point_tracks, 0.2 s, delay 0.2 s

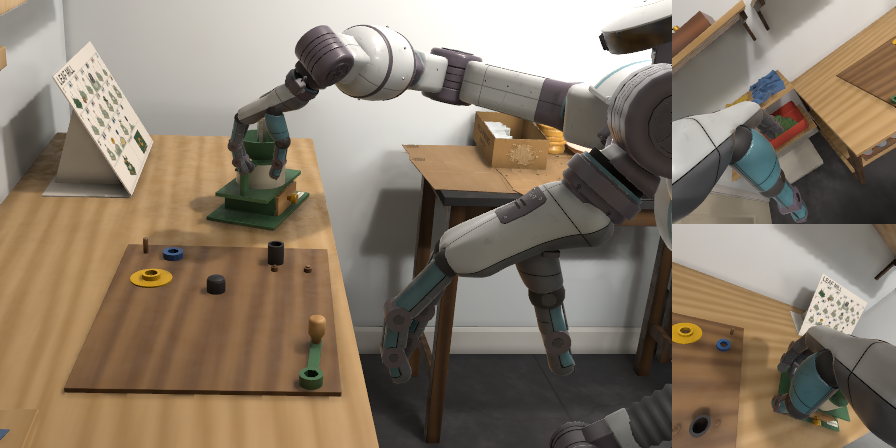R -144 -109 1636, -5 93 37, -90 -20 39, 40, tips 21 28 153, 33 88 155, 9 88 154. L 126 114 747, -5 93 37, 100 3 5, 119, tips 21 13 152, 30 -130 154, 6 -130 154. Base. Camera 665, 5 -93 -37
0: (260.2, 104.1, 1.592)
1: (273.1, 168.5, 1.624)
2: (245.8, 163.1, 1.647)
3: (0.021, 0.028, 0.153)
4: (0.033, 0.088, 0.155)
5: (0.009, 0.088, 0.154)
10: (496.2, 226.6, 0.703)
11: (558.6, 356.3, 0.751)
12: (400.6, 352.4, 0.743)
13: (0.021, 0.013, 0.152)
14: (0.030, -0.130, 0.154)
15: (0.006, -0.130, 0.154)
base: (0.000, 0.000, 0.000)

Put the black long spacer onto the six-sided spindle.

0: (273.5, 135.4, 1.529)
1: (287.1, 201.5, 1.562)
2: (258.1, 195.9, 1.584)
4: (0.033, 0.089, 0.155)
10: (496.7, 226.6, 0.703)
11: (558.8, 356.5, 0.750)
12: (400.8, 352.4, 0.743)
